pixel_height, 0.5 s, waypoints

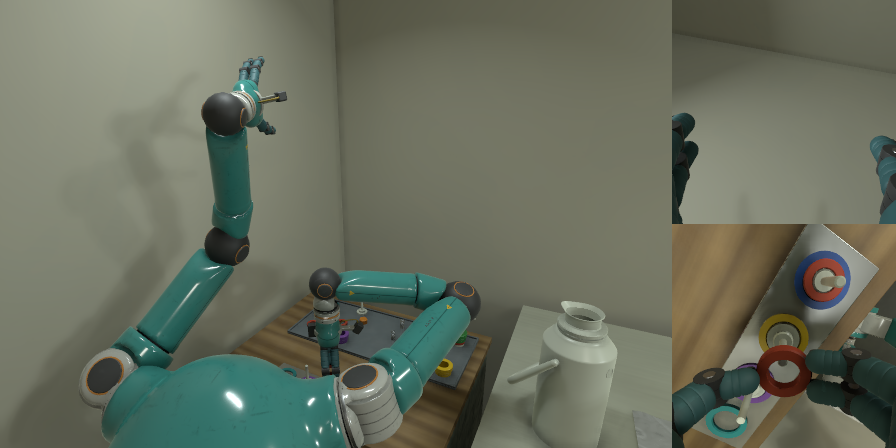R -45 661 830, 0 100 0, 7 0 -100, 30, tips 0 -25 130, 12 22 131, -12 23 131. L -162 26 952, 12 -8 99, 13 99 6, 126, tips 0 75 145, 12 -74 147, -12 -74 147. Base. Camera 756, -2 33 94, 100 5 0

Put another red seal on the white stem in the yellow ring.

R329373082499500501485t500517492i500487495m500487494 L262096731 B500500500
